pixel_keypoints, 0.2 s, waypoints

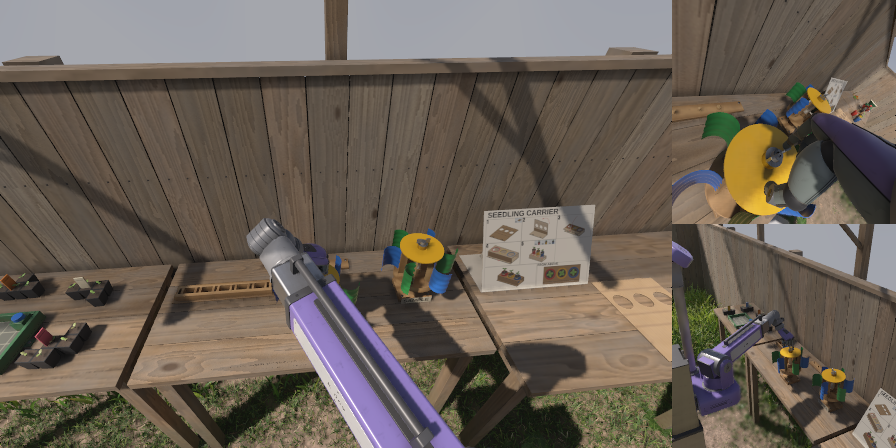R -67 137 809, -1 78 63, 81 -36 46, 29, tips 15 15 122, 15 82 122, 7 36 87, -9 32 78, -18 32 70. Base. Camera 875, 0 -78 -63

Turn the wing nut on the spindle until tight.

R473527493469580496481570492t500500500i499499500m500500500r500500499l500500500 B500500500
